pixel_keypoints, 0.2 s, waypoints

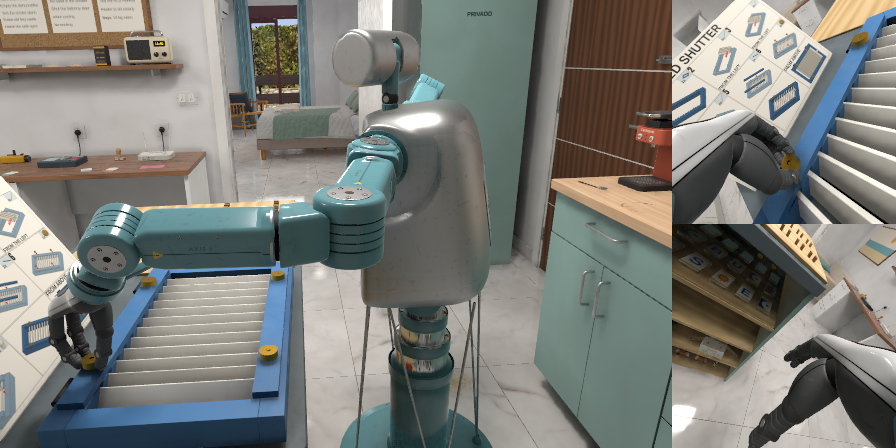R 81 7 1627, 10 95 31, -96 0 30, 96, tips 15 -12 123, 21 106 124, 4 106 125. L -346 188 673, 3 94 33, 93 9 -34, 17, tips 14 -29 124, 22 -63 126, 4 -60 124. Base. Camera 1340, -2 -94 -33

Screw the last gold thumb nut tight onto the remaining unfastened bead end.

R520451500 L238583501259702499253692503t503485496i499513496m500504498 B500500500
